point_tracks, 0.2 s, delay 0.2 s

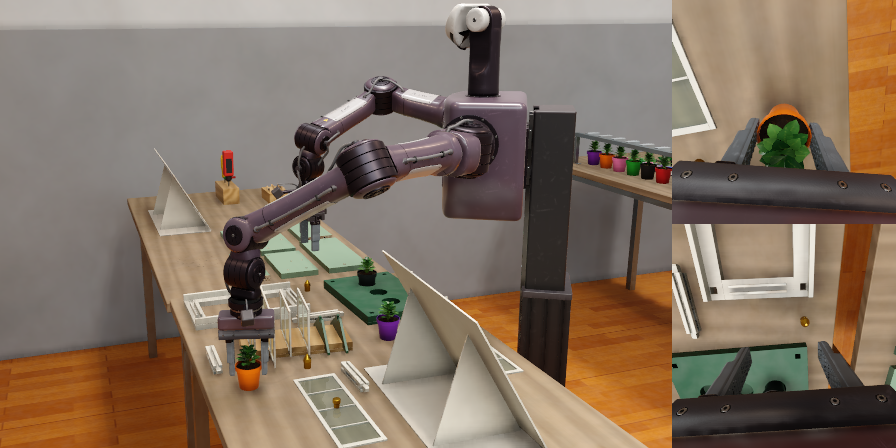R -71 50 2083, 1 97 26, -38 -24 89, 74. L -179 295 1579, 1 97 26, -100 2 -6, 54. Base. Camera 732, -1 -97 -26
0: (308.0, 198.0, 2.052)
1: (314.9, 246.0, 2.041)
2: (302.8, 237.0, 2.125)
10: (245.2, 312.2, 1.548)
11: (229.3, 367.9, 1.577)
12: (265.6, 366.6, 1.581)
base: (0.000, 0.000, 0.000)

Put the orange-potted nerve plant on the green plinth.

0: (308.1, 198.0, 2.052)
1: (315.0, 245.9, 2.041)
2: (302.9, 236.9, 2.125)
10: (246.6, 285.3, 1.538)
11: (230.9, 341.4, 1.569)
12: (266.5, 341.0, 1.570)
